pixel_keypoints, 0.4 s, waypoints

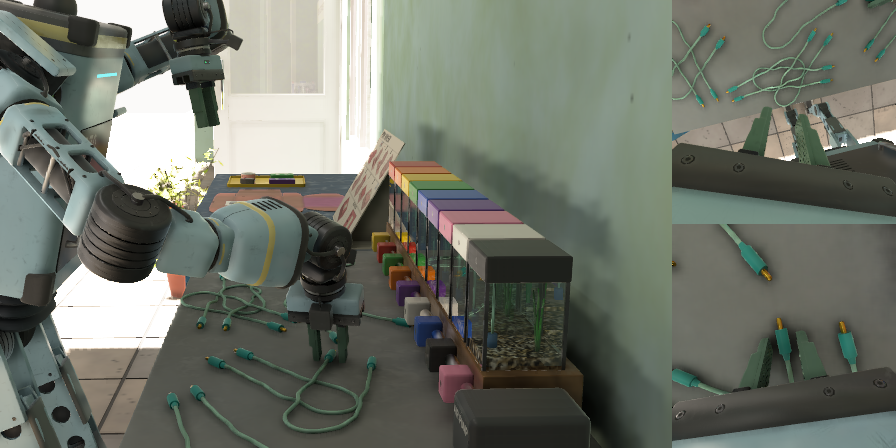R -9 203 1374, 6 86 51, 98 4 -20, 30. L -243 -197 1652, 19 98 10, -39 17 -90, 30. Base. Camera 1294, 1 -98 -19

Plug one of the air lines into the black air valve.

R488597500487689498500690502 L359251500 B500500500
